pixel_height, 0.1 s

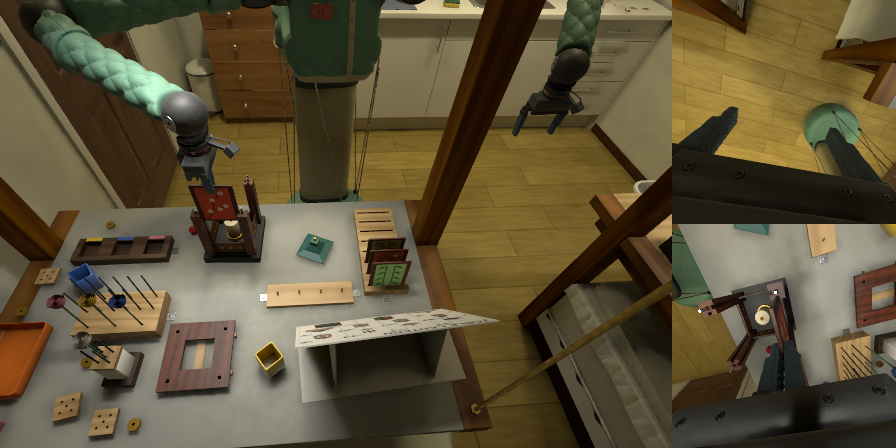R -291 628 618, 0 100 0, 3 0 -100, 4. L 649 653 927, 0 100 0, -99 0 -13, 110. Base. Camera 937, 3 78 63, 100 -3 0

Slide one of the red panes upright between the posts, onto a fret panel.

R213198267500500500496 L533130284 B500500500
